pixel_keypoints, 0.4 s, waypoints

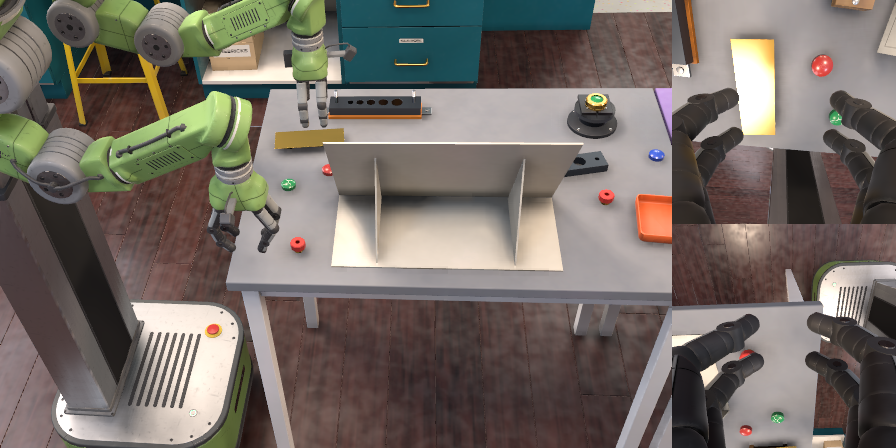R -151 24 1357, 6 70 71, -99 -2 11, 37, tips 18 -27 146, 18 26 146, -18 26 146, -18 -26 146. L -43 -236 1604, 6 70 71, 1 71 -71, 72, tips 18 44 147, 18 -44 146, -18 -44 146, -18 44 146. Base. Camera 1961, -6 -70 -71

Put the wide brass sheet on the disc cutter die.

R401443500429520499394518500t500500500i500500500m500500500r500500500 L473250500478347498478304501i500501500m500501500r500499500 B511542459
